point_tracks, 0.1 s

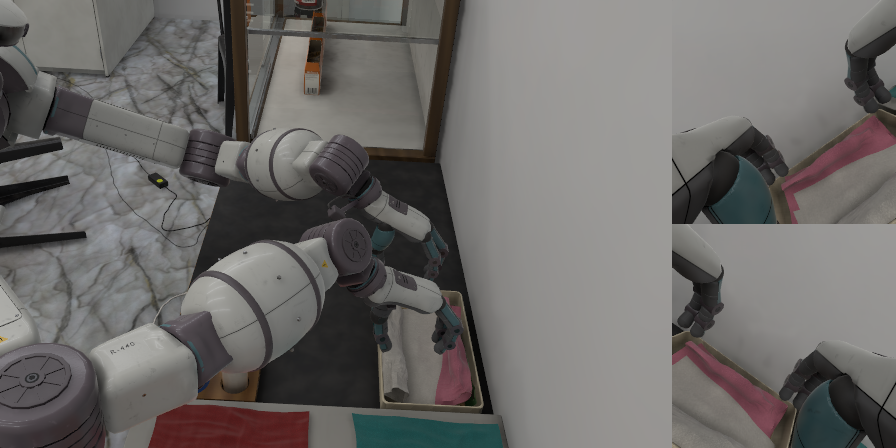R 128 195 1093, 7 81 58, 100 -8 0, 68, tips 21 14 153, 30 102 155, 6 102 154. L 133 90 1242, 6 82 57, -99 0 11, 68, tips 21 -14 153, 30 -102 155, 6 -102 155. Base. Camera 927, 5 -81 -58
0: (411.2, 285.1, 1.024)
1: (385.2, 341.1, 1.094)
2: (437.1, 336.8, 1.093)
3: (0.021, 0.014, 0.153)
4: (0.030, 0.102, 0.155)
5: (0.006, 0.102, 0.154)
10: (404.3, 218.5, 1.174)
11: (381.5, 270.0, 1.247)
12: (427.8, 270.3, 1.237)
13: (0.021, -0.014, 0.153)
14: (0.030, -0.102, 0.155)
15: (0.006, -0.102, 0.155)
base: (0.000, 0.000, 0.000)

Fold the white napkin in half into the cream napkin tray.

0: (403.1, 269.6, 0.999)
1: (371.7, 328.7, 1.069)
2: (436.8, 322.9, 1.068)
3: (0.021, 0.003, 0.153)
4: (0.030, 0.113, 0.155)
5: (0.006, 0.113, 0.154)
10: (397.1, 201.3, 1.153)
11: (370.3, 255.1, 1.228)
12: (427.7, 254.6, 1.215)
13: (0.021, -0.003, 0.153)
14: (0.030, -0.112, 0.155)
15: (0.006, -0.113, 0.155)
